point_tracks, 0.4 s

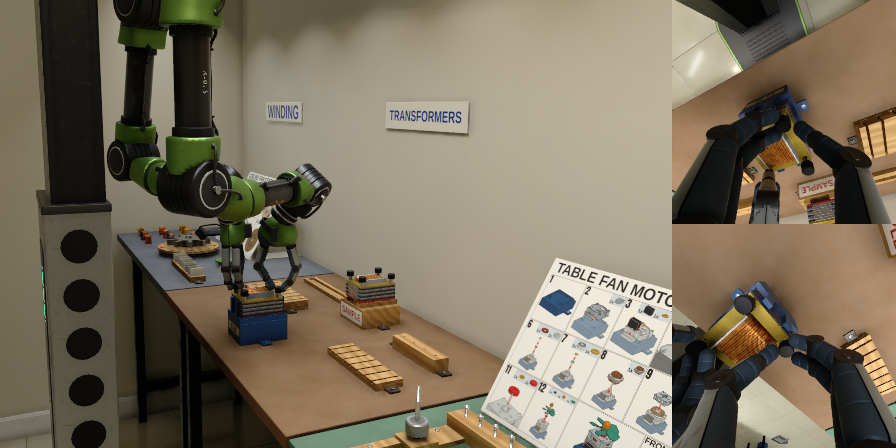R -132 134 1482, -2 99 12, 99 3 -12, 11, tips 0 -14 146, 12 14 146, -12 15 147. L -228 131 1504, 4 99 16, 9 -16 98, 14, tips 0 19 145, 12 -14 148, -12 -9 147. Base. Camera 1340, 2 -98 -17
0: (277.0, 229.9, 1.467)
1: (269.9, 282.3, 1.484)
2: (283.5, 282.9, 1.480)
3: (0.000, -0.014, 0.146)
4: (0.012, 0.014, 0.146)
5: (-0.012, 0.015, 0.147)
10: (232.2, 228.4, 1.485)
11: (237.2, 278.3, 1.521)
12: (233.8, 281.9, 1.488)
13: (0.000, 0.019, 0.145)
14: (0.012, -0.014, 0.148)
15: (-0.012, -0.009, 0.147)
base: (0.000, 0.000, 0.000)

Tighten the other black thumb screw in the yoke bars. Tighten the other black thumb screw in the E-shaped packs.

0: (278.7, 230.0, 1.468)
1: (273.7, 281.8, 1.490)
2: (279.9, 283.4, 1.477)
3: (0.000, -0.005, 0.141)
4: (0.012, 0.006, 0.143)
5: (-0.012, 0.007, 0.144)
10: (233.5, 228.4, 1.489)
11: (238.8, 279.5, 1.512)
12: (232.2, 281.0, 1.497)
13: (0.000, 0.003, 0.139)
14: (0.012, 0.000, 0.141)
15: (-0.012, 0.003, 0.141)
